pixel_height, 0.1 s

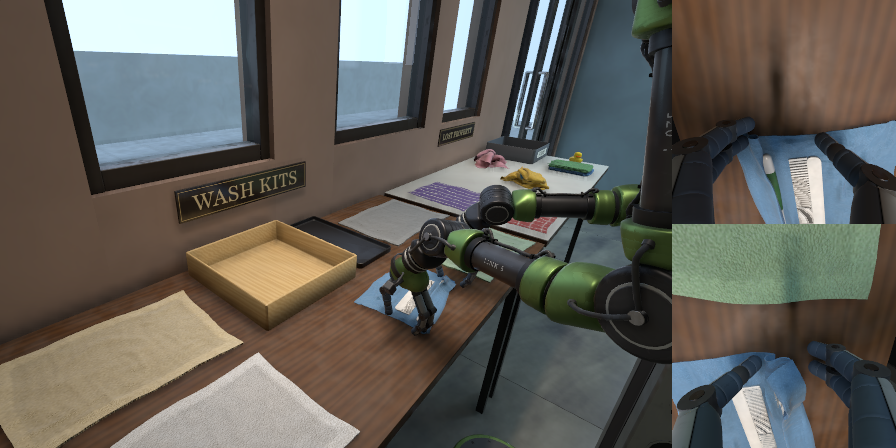R 337 527 865, 1 100 0, 80 -1 -60, 50, tips 0 -33 146, 12 34 147, -12 34 147. L 173 528 680, 1 100 -1, -68 2 73, 68, tips 0 43 145, 12 -40 147, -12 -46 147. Base. Camera 546, 2 41 91, 100 -4 0

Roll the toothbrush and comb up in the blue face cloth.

R452272027500500499486t500506500i500493500m500492500 L402318016500500500495t500500500i500500500m500508500 B500500500
